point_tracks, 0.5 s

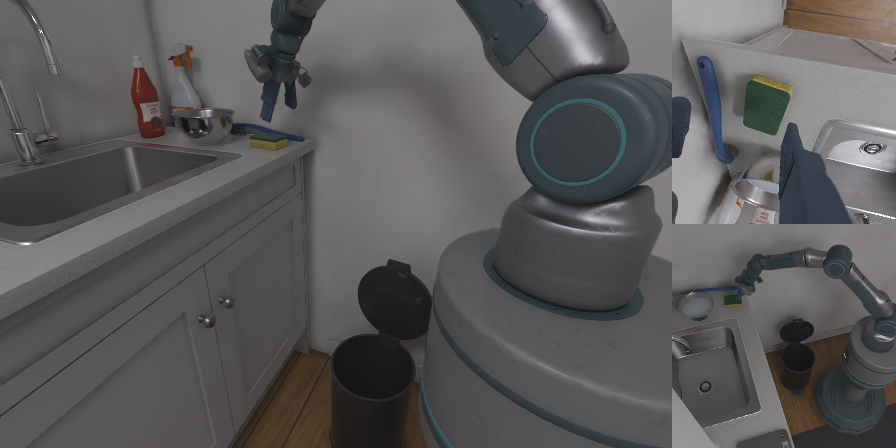R -184 -292 946, -34 70 62, -50 43 -75, 89. Camera 1163, 1 -90 -43
0: (277.1, 70.8, 0.871)
1: (279.2, 110.6, 0.987)
2: (252.8, 118.4, 0.905)

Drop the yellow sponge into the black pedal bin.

0: (274.2, 81.9, 0.886)
1: (275.5, 120.1, 0.999)
2: (251.4, 127.8, 0.923)
